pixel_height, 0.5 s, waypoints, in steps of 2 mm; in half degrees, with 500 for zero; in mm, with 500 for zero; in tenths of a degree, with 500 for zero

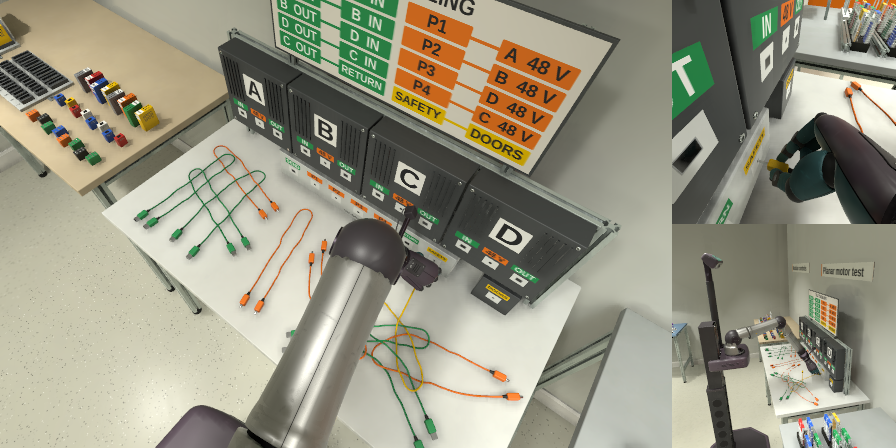R 266 909 483, 34 85 41, 77 0 -64, 2, tips 17 35 124, 16 58 126, 6 45 63, -10 43 56, -22 42 51. Base. Camera 1760, 2 83 56, 100 -3 0

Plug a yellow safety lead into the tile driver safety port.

R429266426500500500499t501512496i503485494m500500500r500500500l500500500 B500500500
